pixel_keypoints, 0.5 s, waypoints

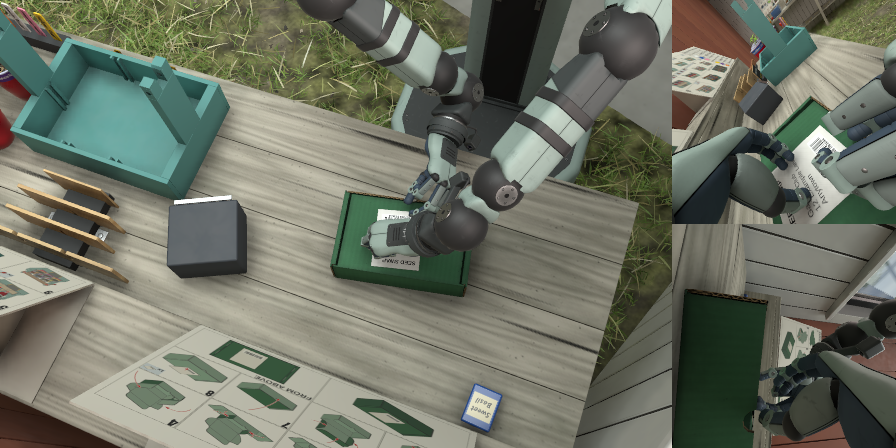R 126 -29 1102, -62 70 34, 21 57 -79, 28, tips 13 19 104, 20 59 105, 5 60 105, -8 34 55. L 91 32 1093, 10 28 95, 99 7 -13, 32, tips 13 -16 105, 20 -61 105, 5 -60 105, -8 -34 55. Base. Camera 1111, -10 -36 -93

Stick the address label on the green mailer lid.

R620368482570442492578468487t500500500i500500500m500500500r500500500 L553504486573534488538534487t500497500i500500500m500494503r500500500 B500500500
